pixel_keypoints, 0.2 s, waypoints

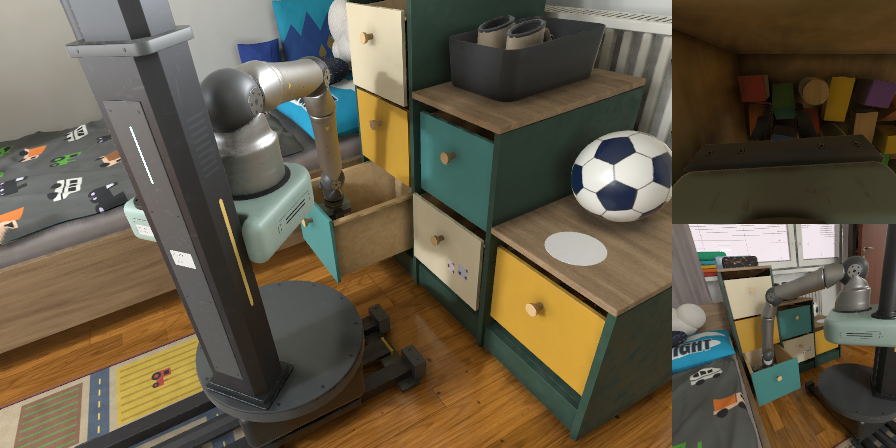R -7 21 1545, 1 74 67, 85 -36 38, 31. Base. Camera 913, -12 -83 -55

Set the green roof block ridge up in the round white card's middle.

R495455486494496491499493484
